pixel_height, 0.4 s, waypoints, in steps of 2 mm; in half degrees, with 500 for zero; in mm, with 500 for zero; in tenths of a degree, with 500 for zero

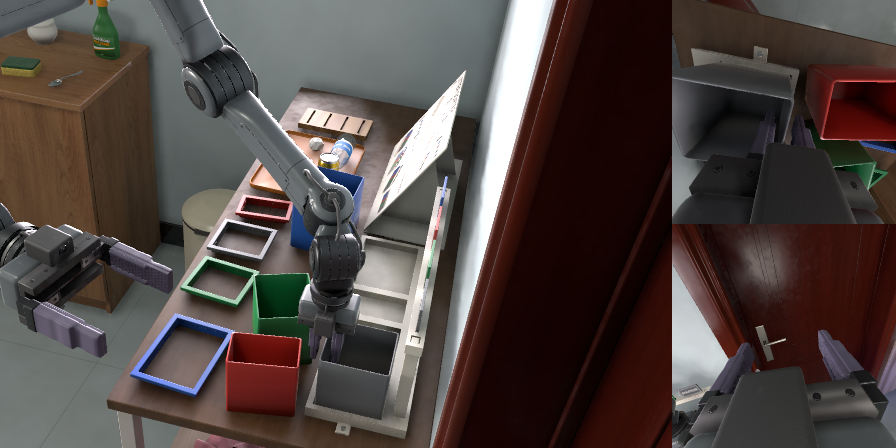R -162 510 528, 90 4 -43, -44 0 -90, 94. L 62 913 870, 1 100 0, -98 1 22, 26. Base. Camera 1797, 5 59 80, 100 -9 0

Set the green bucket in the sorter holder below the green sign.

R128307643 L327324472500488499500 B500500500
